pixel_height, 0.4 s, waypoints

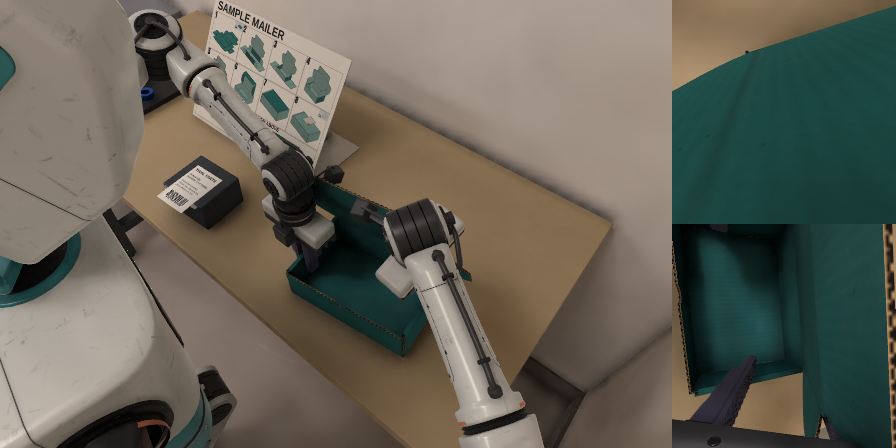R 142 640 412, 21 90 38, 67 -42 62, 67. L -56 750 502, 6 100 7, 74 0 -67, 14. Base. Camera 790, 0 78 62, 100 0 0

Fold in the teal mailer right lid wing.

R410275149493499510503 L305259040500499502495 B500500500
